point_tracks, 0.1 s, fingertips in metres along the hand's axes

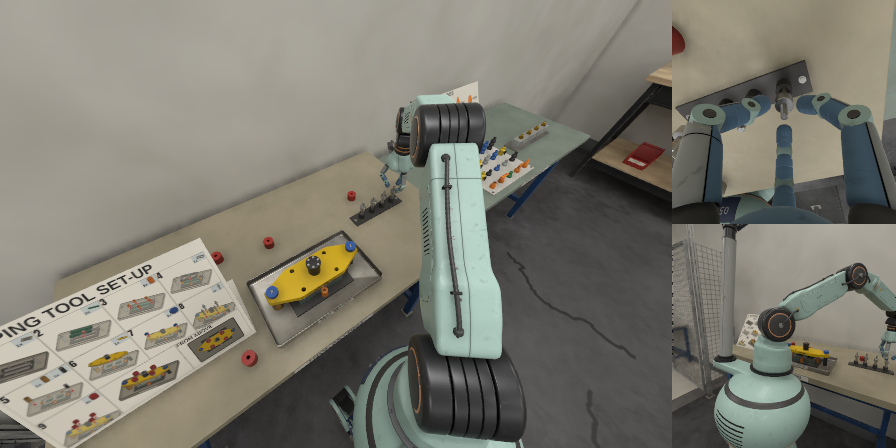R 221 -146 911, 0 64 77, 97 20 -16, 30, tips 0 -24 146, 20 11 146, -19 12 146. Base. Camera 694, 0 -64 -77
0: (400.0, 157.4, 0.819)
1: (386.8, 183.1, 0.915)
2: (400.2, 185.4, 0.907)
3 thumb: (0.000, -0.024, 0.146)
4 index: (0.020, 0.011, 0.146)
5 middle: (-0.019, 0.012, 0.146)
base: (0.000, 0.000, 0.000)

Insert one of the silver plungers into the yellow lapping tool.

0: (398.9, 162.3, 0.832)
1: (385.7, 187.1, 0.929)
2: (399.5, 189.4, 0.921)
3 thumb: (0.000, -0.024, 0.147)
4 index: (0.021, 0.012, 0.147)
5 middle: (-0.020, 0.012, 0.147)
